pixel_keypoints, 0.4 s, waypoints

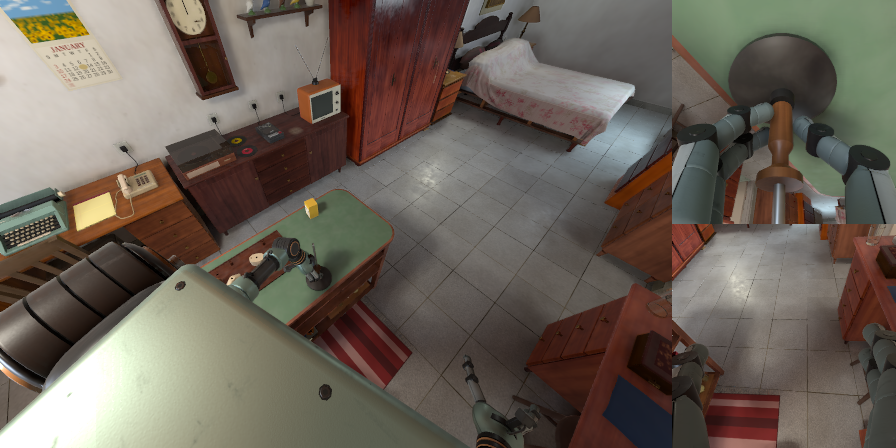R 385 386 533, 59 -20 78, 73 55 -41, 126, tips 0 -75 146, 12 74 147, -12 74 147. L -77 197 923, 37 50 78, -22 -77 60, 16, tips 0 16 146, 12 -17 147, -12 -16 147. Base. Head 30 52. Camera 907, -1 -62 -78

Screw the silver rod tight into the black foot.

R658809499 L470563479476566497485575501t500504500i500497500m500497500 B500500500
